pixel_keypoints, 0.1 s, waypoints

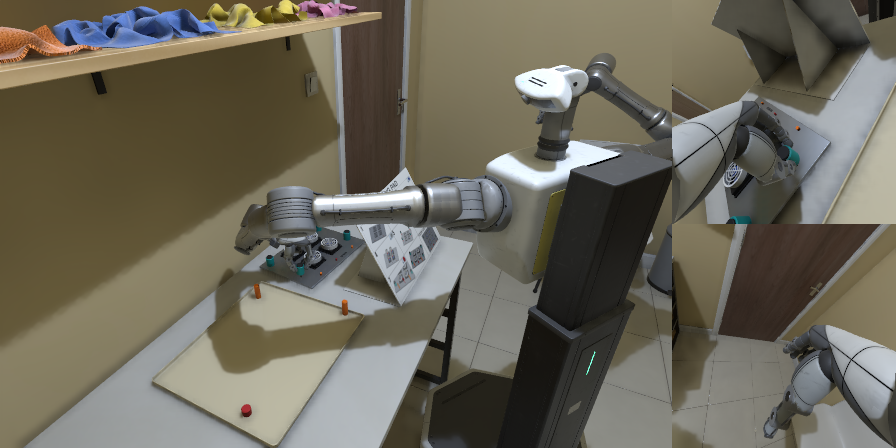R 802 -368 1503, 5 87 49, -46 -42 79, 104, tips 9 -10 133, 25 112 135, 7 113 135, -11 113 131. L -117 139 1322, 5 87 49, -82 31 -47, 19, tips 16 -33 134, 26 -67 135, 7 -68 135, -11 -47 60. Base. Camera 819, -5 -87 -49

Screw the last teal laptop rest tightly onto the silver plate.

R723300500 L460517503460567505466562500t500484495i499508497m499508497r500500500 B500500500
